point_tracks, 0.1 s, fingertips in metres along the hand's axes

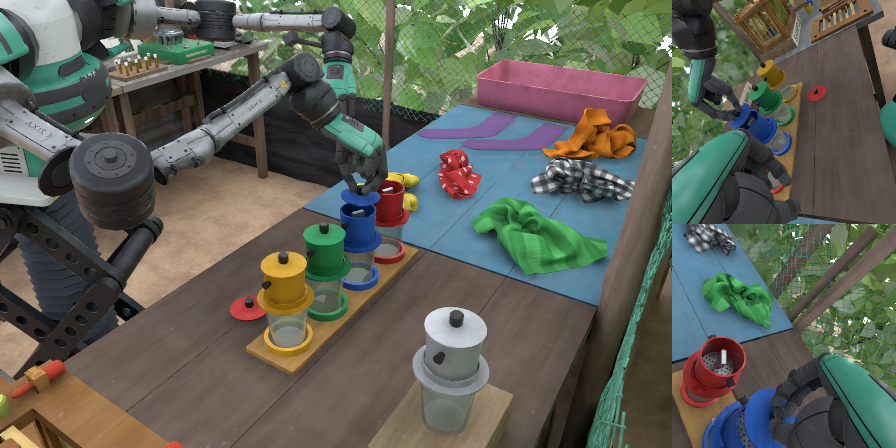R 42 -68 981, 0 86 50, 100 4 -7, 7, tips 15 36 124, 24 59 125, 6 57 125, -10 43 56, -22 42 50. L -14 -198 1188, 1 86 50, 7 -50 86, 5, tips 15 -32 124, 15 -61 125, 6 -44 74, -10 -40 66, -21 -39 60. Base. Camera 649, -1 -86 -51
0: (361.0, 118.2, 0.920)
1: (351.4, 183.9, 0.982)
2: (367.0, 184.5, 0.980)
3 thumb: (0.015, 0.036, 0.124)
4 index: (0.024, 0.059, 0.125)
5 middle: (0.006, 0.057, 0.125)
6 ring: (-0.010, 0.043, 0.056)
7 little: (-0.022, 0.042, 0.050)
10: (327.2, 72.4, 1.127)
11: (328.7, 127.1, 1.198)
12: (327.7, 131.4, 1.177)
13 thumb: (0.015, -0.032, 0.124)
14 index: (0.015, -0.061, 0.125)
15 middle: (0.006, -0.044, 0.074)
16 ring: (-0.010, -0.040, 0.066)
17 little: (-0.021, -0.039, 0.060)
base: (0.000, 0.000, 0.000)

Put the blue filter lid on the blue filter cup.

0: (360.1, 119.6, 0.921)
1: (353.2, 185.3, 0.982)
2: (364.7, 185.7, 0.981)
3 thumb: (0.016, 0.047, 0.120)
4 index: (0.022, 0.052, 0.123)
5 middle: (0.006, 0.053, 0.123)
6 ring: (-0.010, 0.042, 0.056)
7 little: (-0.021, 0.041, 0.051)
10: (327.0, 72.2, 1.127)
11: (328.5, 127.0, 1.198)
12: (327.5, 131.2, 1.177)
13 thumb: (0.015, -0.033, 0.124)
14 index: (0.015, -0.062, 0.125)
